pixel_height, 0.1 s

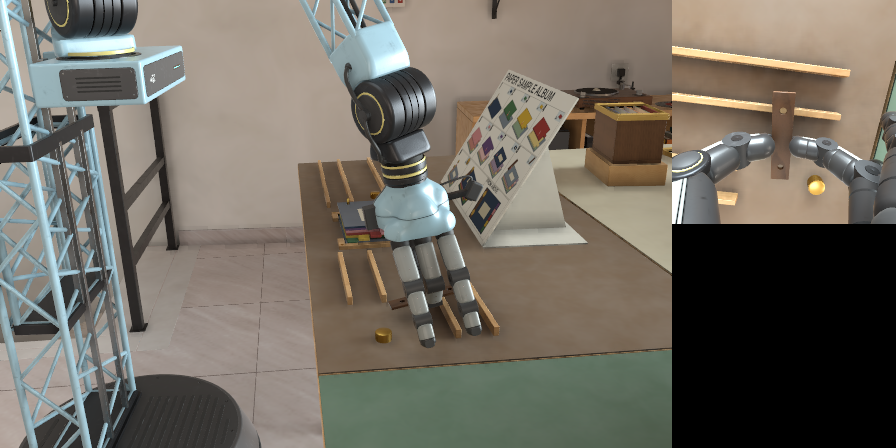R 114 413 836, 17 99 2, 15 0 -99, 14, tips 0 -22 159, 30 110 168, 0 15 160, -30 110 168. Camera 448, -1 34 94, 100 3 0

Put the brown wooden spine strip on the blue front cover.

R425291040500500500486t500511494i500498501m500483491r500497502
